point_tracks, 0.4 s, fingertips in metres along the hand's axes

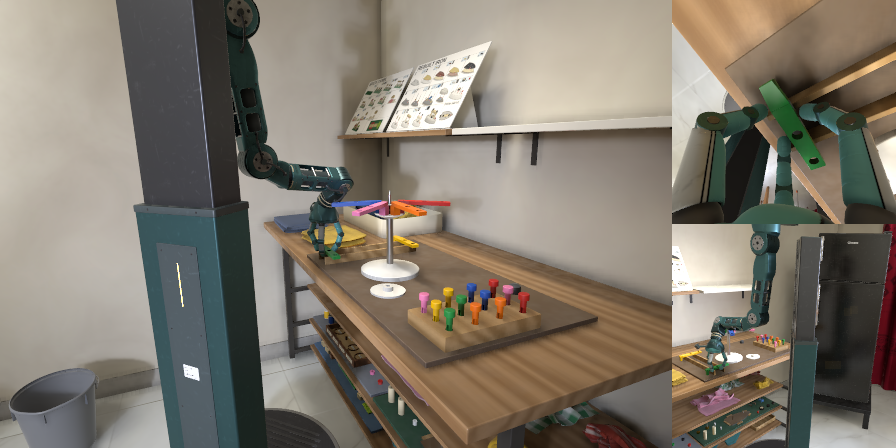R -37 81 1264, 2 97 26, 78 15 -61, 45, tips 0 -31 152, 26 15 153, -27 16 153. Base. Camera 401, -3 -98 -21
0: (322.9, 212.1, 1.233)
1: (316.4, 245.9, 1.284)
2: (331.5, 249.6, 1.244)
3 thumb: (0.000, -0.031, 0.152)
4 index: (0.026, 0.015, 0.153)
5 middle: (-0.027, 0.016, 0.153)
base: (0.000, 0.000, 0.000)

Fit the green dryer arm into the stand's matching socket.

0: (322.8, 212.3, 1.233)
1: (319.5, 246.8, 1.276)
2: (328.2, 248.9, 1.253)
3 thumb: (0.000, -0.016, 0.148)
4 index: (0.009, 0.005, 0.147)
5 middle: (-0.010, 0.005, 0.147)
